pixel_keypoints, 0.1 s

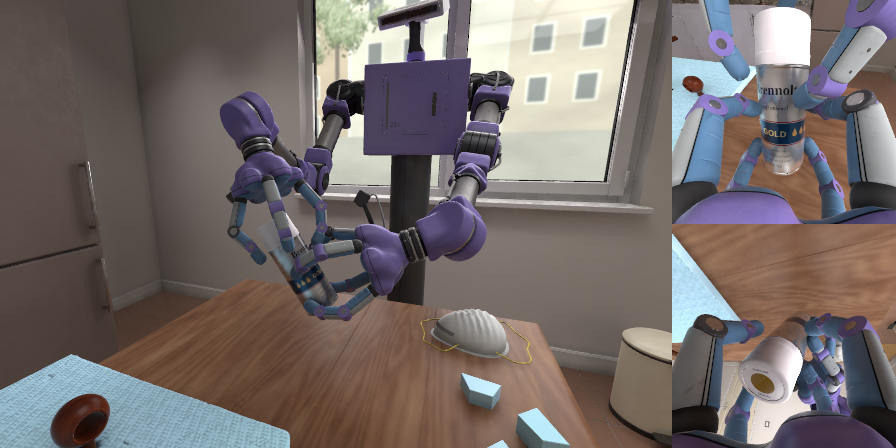R -88 41 576, 32 93 -16, 94 -29 19, 84, tips 0 -52 179, 52 0 179, 0 52 179, -52 0 179. L -47 104 582, -92 34 18, -18 -79 59, 83, tips 0 52 178, 50 -7 177, 7 -50 177, -47 5 177. Camera 348, 0 -98 -20

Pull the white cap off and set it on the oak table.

R425434480422538497472509496t500501501i500500500m500500500r501500500 L534550500470551492477613508t501478492i472524488m480528488r526478488
